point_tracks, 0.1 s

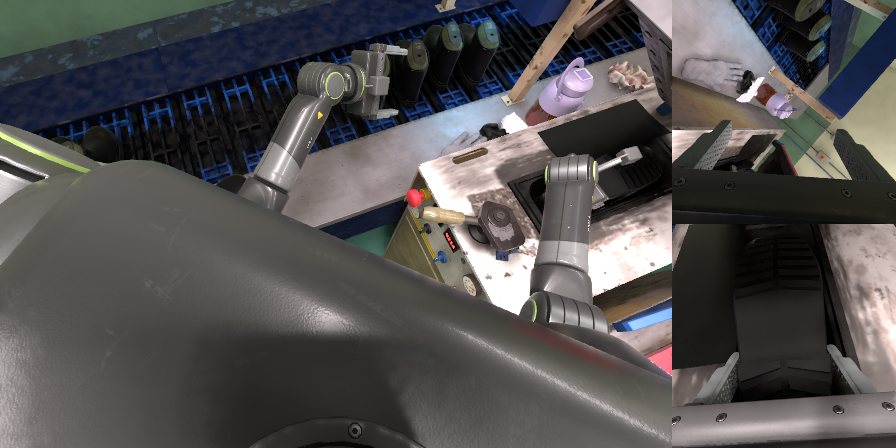R 572 -86 737, 68 2 73, 34 87 -35, 84. L 128 -302 687, 74 -28 62, 7 -87 -48, 108. Camera 886, 0 -36 -93
0: (576.3, 179.5, 0.650)
1: (569.8, 167.3, 0.755)
2: (597.5, 205.0, 0.719)
10: (355.8, 82.7, 0.613)
11: (399.8, 48.5, 0.656)
12: (390.1, 113.1, 0.717)

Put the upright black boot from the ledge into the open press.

0: (576.0, 179.7, 0.648)
1: (571.3, 168.9, 0.751)
2: (596.7, 203.1, 0.718)
10: (355.5, 82.8, 0.612)
11: (399.6, 48.5, 0.655)
12: (390.0, 113.1, 0.717)
